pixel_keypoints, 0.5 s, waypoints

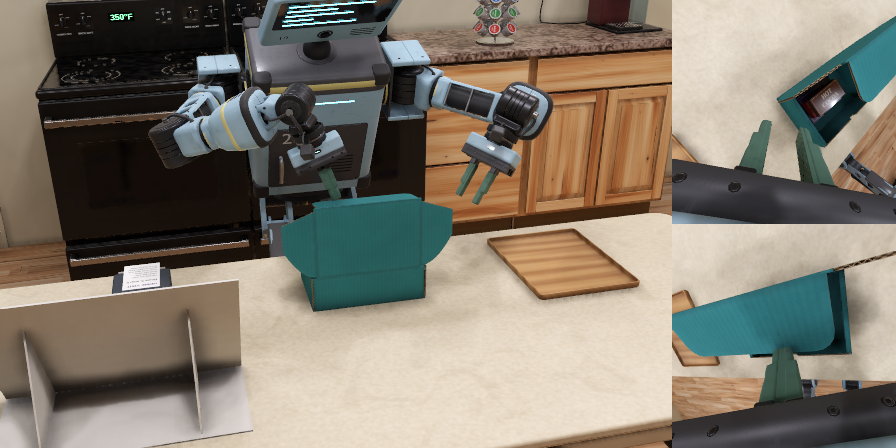R -3 -65 1593, 37 84 40, -91 41 -1, 0. L 283 -63 1603, -47 88 10, -76 -46 46, 30. Base. Camera 1559, -3 -91 -40

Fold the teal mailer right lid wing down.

R477393508503467500494473500 L664384483623448491638463482 B500500500
